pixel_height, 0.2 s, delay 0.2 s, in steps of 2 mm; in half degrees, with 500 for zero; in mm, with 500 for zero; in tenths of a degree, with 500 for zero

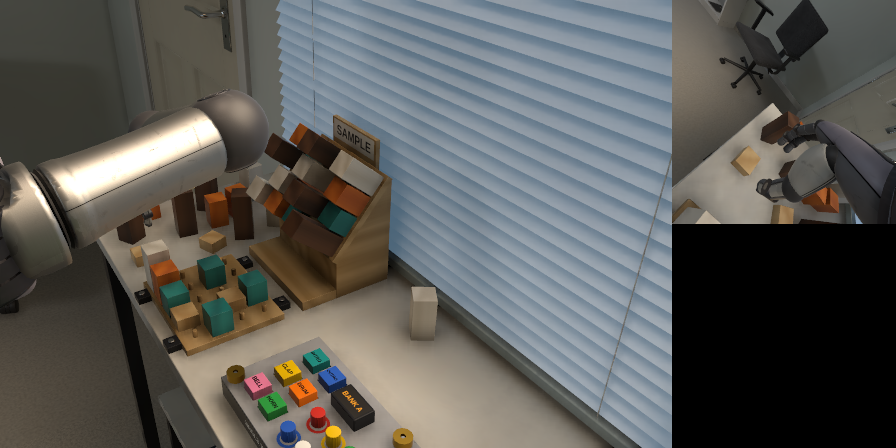R -336 562 977, 0 100 -1, -53 1 85, 49, tips 13 9 104, 20 70 105, 5 70 105, -8 34 55. Base. Camera 1390, 0 51 86, 100 0 0

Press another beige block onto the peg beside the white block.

R139235386500500500501t500500500i500500500m500500500r500500500 B500500500
